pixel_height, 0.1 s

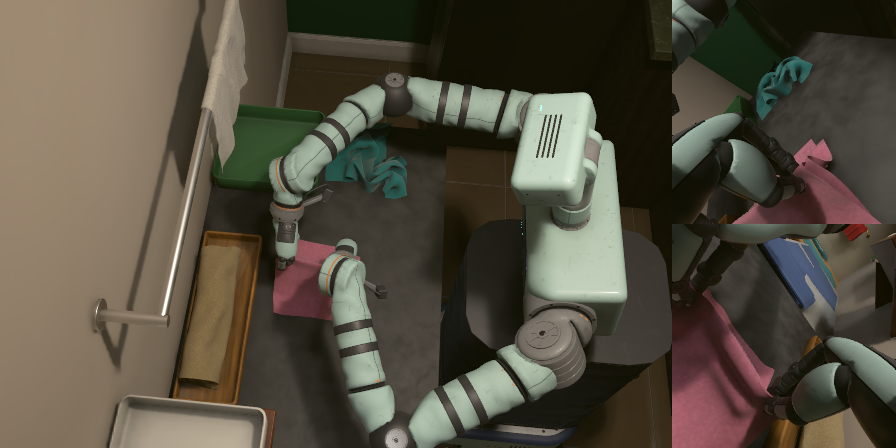R -81 1391 641, -12 99 -2, -7 -3 -100, 0, tips 12 29 105, 18 40 105, 4 40 106. L 40 1393 632, -5 100 4, -7 3 -100, 0, tips 12 -27 104, 17 -38 104, 5 -38 106. Base. Camera 1471, 1 89 46, 100 -2 0

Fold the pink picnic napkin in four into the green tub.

R285260082500500501500t502521492i498488495m500493496 L344264081t503483494i499510495m499505497 B500500500
